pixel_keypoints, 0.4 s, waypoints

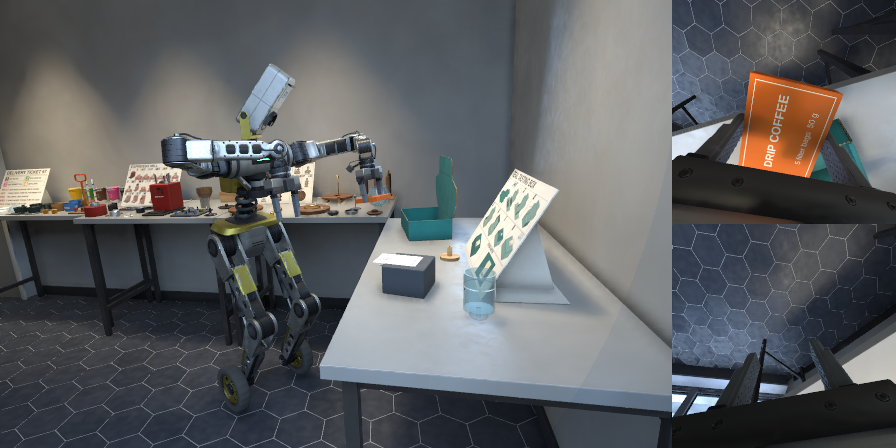R -152 -28 1269, 17 98 10, 71 -20 67, 62. L 150 -107 1607, 18 98 11, 71 -20 67, 87. Base. Camera 418, -6 -97 -23

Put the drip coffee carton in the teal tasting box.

R445431499442490499462483499 L531415499543457497528462502 B505500518
